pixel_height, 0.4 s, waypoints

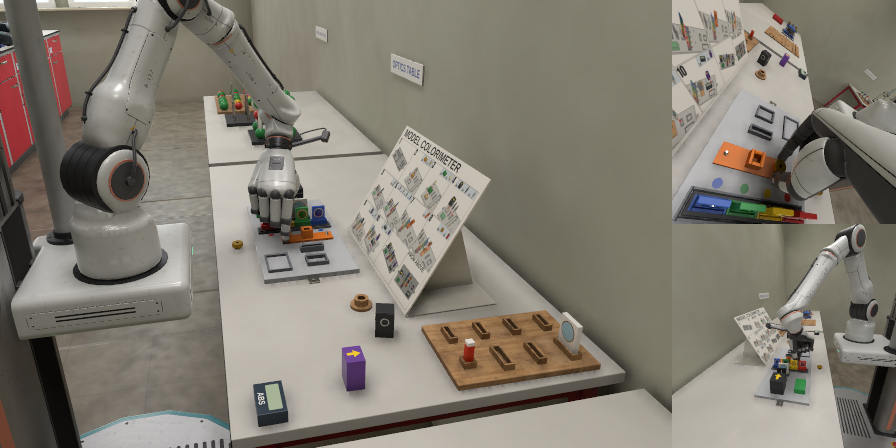R -125 553 1236, -1 100 0, -4 0 -100, 9, tips 19 45 177, 23 86 179, 9 63 100, -14 59 89, -31 58 80. Base. Camera 592, 0 40 92, 100 1 0

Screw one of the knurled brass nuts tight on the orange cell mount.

R285230040500500500507t499496499i503505499m500500500r500500500l501500500 B500500500
